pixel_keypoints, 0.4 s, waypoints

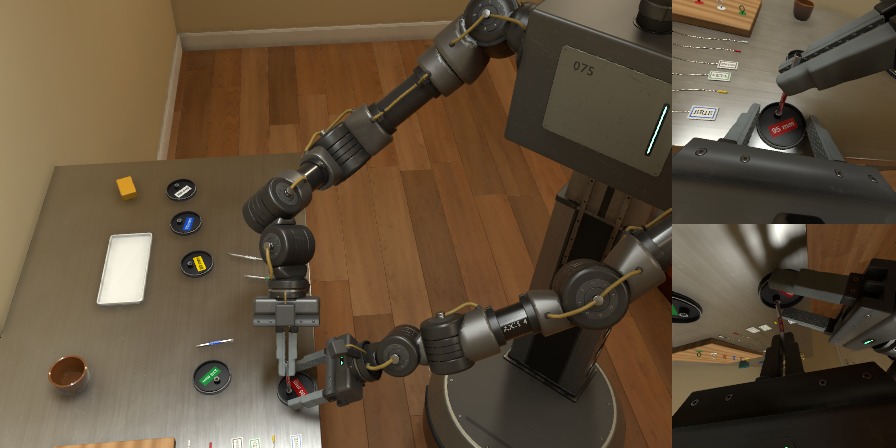R -83 245 1169, 0 100 0, 100 0 -1, 5. L -68 284 1213, -85 36 38, 1 -71 70, 65. Camera 1961, -1 -70 -71

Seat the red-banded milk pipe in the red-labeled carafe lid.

R451607499444712500456712500 L519710501462698509459780493
